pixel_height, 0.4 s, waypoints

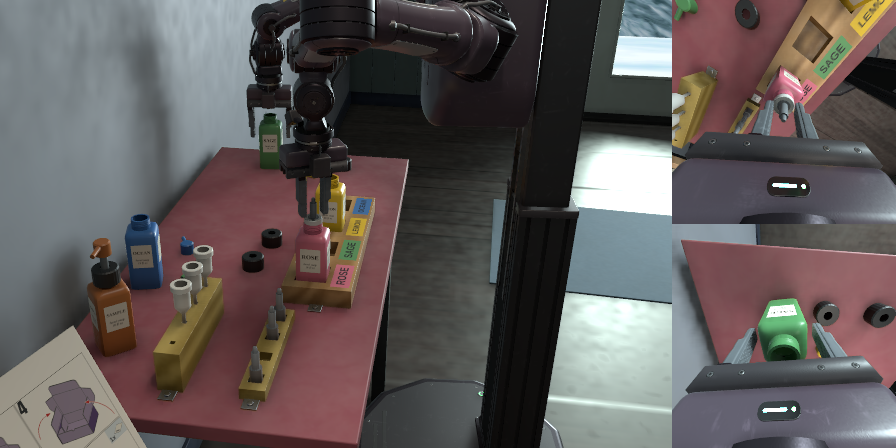R -160 670 1856, 0 100 0, 100 0 -1, 80. L -34 589 1236, 0 100 0, 93 0 36, 30. Base. Camera 762, 0 45 89, 100 -1 0

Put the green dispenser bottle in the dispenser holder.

R270131092500500500470 L312207173500500500500 B500500500
